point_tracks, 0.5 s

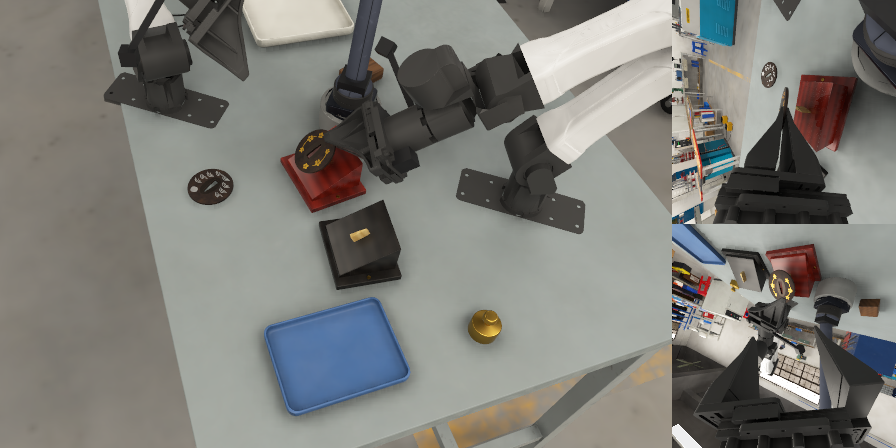R -129 -211 814, 73 55 41, -16 -45 88, 75. L -6 -126 877, -85 33 41, 50 29 81, 4. Camera 1524, 9 -59 -80
0: (161.6, 1.7, 0.765)
1: (238.7, 72.5, 0.772)
2: (237.3, 57.0, 0.856)
10: (406.4, 100.8, 0.828)
11: (335.3, 138.4, 0.887)
12: (326.9, 131.7, 0.867)

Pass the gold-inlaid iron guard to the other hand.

0: (161.6, 1.9, 0.765)
1: (238.7, 72.6, 0.772)
2: (237.3, 57.0, 0.856)
10: (407.3, 109.6, 0.841)
11: (338.3, 147.7, 0.900)
12: (331.0, 142.3, 0.885)
